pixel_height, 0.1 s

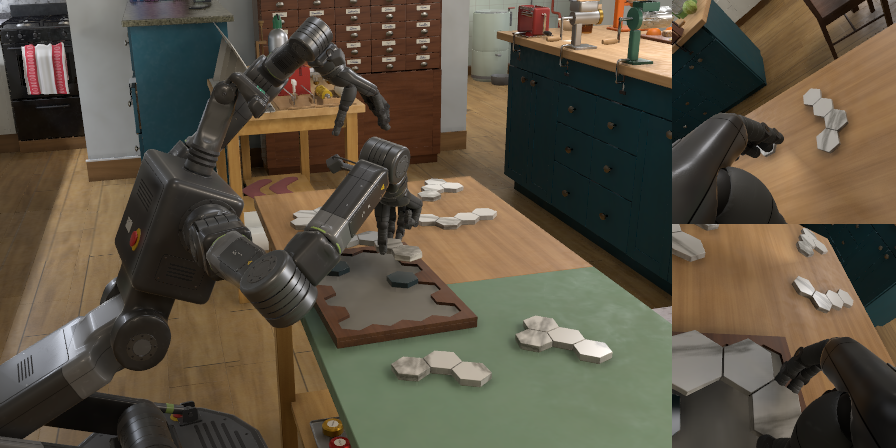R 87 568 1447, -6 100 2, 38 0 92, 46, tips 16 17 125, 24 78 125, 6 78 125, -10 43 56, -22 42 50. L 44 401 1705, 0 100 0, -92 0 -38, 96, tips 15 12 123, 21 -106 124, 4 -106 125, -13 -107 122, -28 -104 102. Base. Camera 640, -1 34 94, 100 3 0

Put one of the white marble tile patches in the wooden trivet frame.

R366245063501489502485t502532491i499484497m499484496r500500500l500500500 L360126240 B500500500
